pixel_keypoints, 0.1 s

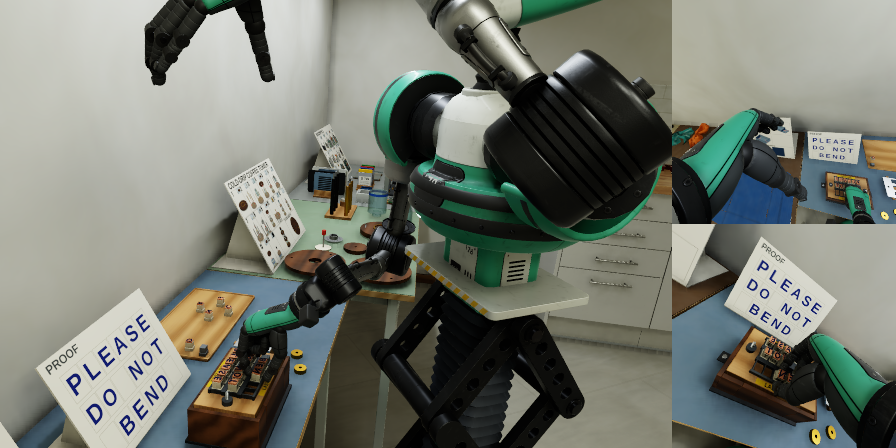R -135 253 862, -18 95 27, -96 -23 15, 10, tips 15 29 125, 15 62 125, 6 46 62, -10 43 56, -22 42 51. L -134 -172 556, -17 78 60, 94 -5 34, 96, tips 15 12 123, 21 -106 124, 4 -106 125, -13 -107 122, -28 -104 102. Base. Camera 611, 6 -95 -31

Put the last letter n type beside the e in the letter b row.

R431623500431721500412713501t500500500i499507501m500500500r500499500l500500500 L381114500 B500500500
